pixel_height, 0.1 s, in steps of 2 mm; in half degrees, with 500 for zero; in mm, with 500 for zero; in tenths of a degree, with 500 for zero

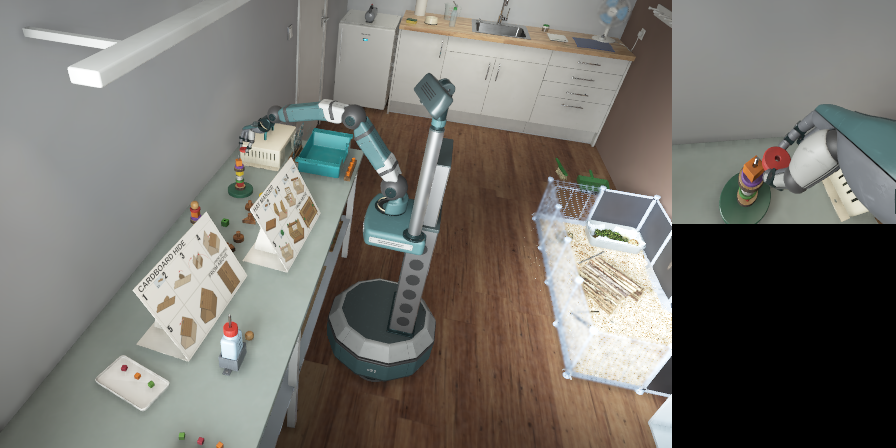R -338 1066 1946, -30 92 -26, -65 0 76, 20, tips 16 22 124, 15 70 125, 7 45 63. Base. Camera 2074, 5 60 80, 100 -8 0

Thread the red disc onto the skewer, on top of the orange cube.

R242147504500499500485t501513498i501488497m500500500 B500500500
